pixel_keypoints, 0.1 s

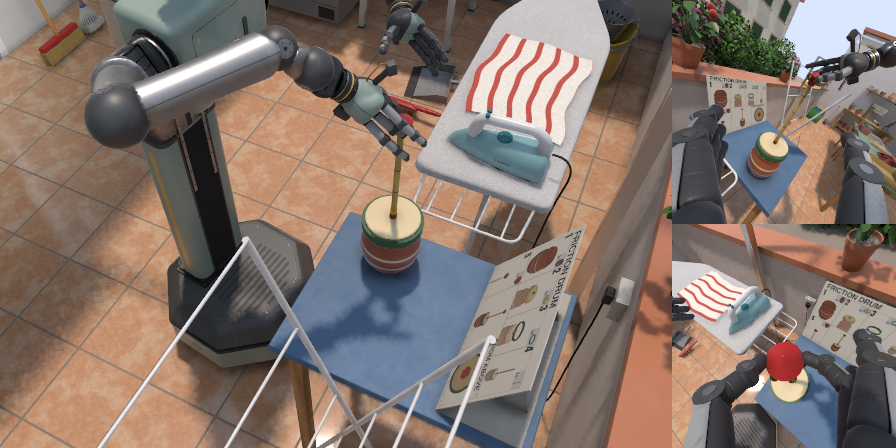R 128 -206 1275, 72 28 63, 22 77 -60, 36, tips 0 -27 144, 23 82 144, 0 27 146, -23 79 144. L 177 -390 1503, 9 83 -55, -92 -14 -36, 126, tips 0 76 145, 23 -74 147, 0 -74 147, -23 -74 147. Base. Camera 1364, -1 -61 -79

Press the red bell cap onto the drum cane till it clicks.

R521313506559338503565360509t500536482i500499500m500448469r500500501 L567200500 B500500500
